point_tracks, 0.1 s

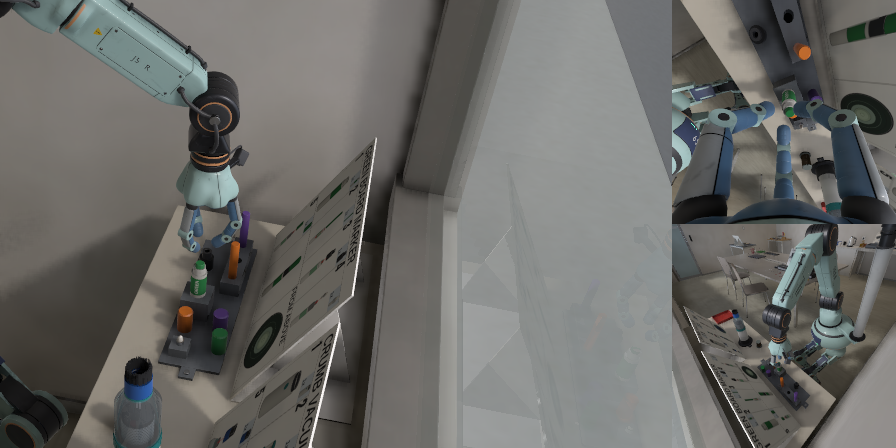R -216 22 1380, -16 78 60, 51 59 -63, 26, tips 0 -21 146, 18 11 147, -19 10 147. Camera 1036, 15 -78 -61
0: (207.3, 176.6, 1.307)
1: (196.7, 228.1, 1.394)
2: (208.3, 245.1, 1.365)
3: (0.000, -0.021, 0.146)
4: (0.018, 0.011, 0.147)
5: (-0.019, 0.010, 0.147)

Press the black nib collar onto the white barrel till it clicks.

0: (211.9, 160.1, 1.342)
1: (201.2, 211.2, 1.430)
2: (212.5, 227.5, 1.400)
3: (0.000, -0.020, 0.147)
5: (-0.019, 0.010, 0.146)
